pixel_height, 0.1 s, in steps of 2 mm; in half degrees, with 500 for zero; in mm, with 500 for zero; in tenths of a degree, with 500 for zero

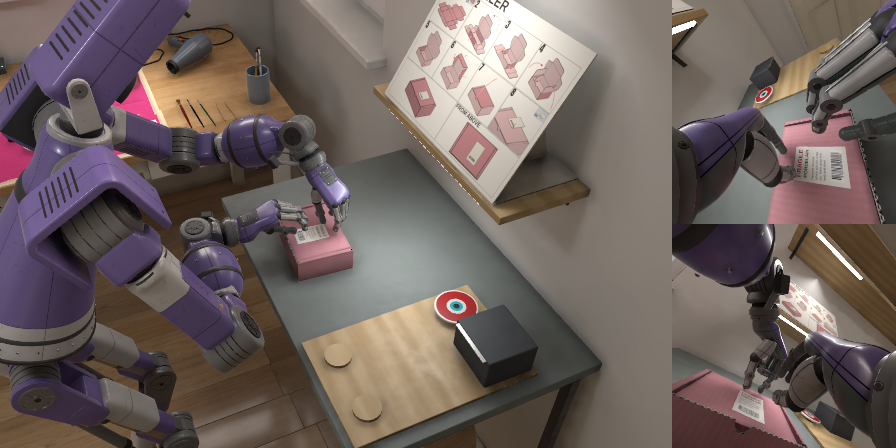R -91 978 1099, 75 59 28, 59 -80 11, 19, tips 15 30 124, 21 64 125, 4 64 125, -12 64 121. L -19 1014 1146, 0 100 0, -75 0 66, 11, tips 15 -29 124, 15 -67 126, 6 -44 75, -10 -40 66. Base. Camera 1891, 0 66 75, 100 0 0

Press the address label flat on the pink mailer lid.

R303226463491487508504t500496500i500503500m500503500r500504500 L325222440500515500501t500500500i501502499m500500500r500500501 B500500500
